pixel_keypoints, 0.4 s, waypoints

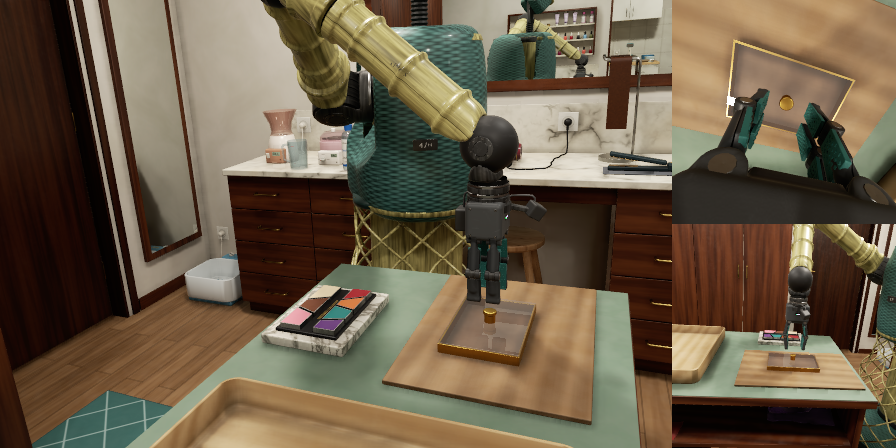R 248 99 906, 7 96 29, -44 29 -85, 49. Base. Camera 464, -7 -95 -29

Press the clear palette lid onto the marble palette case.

R658491494661584495652609495 B500500500
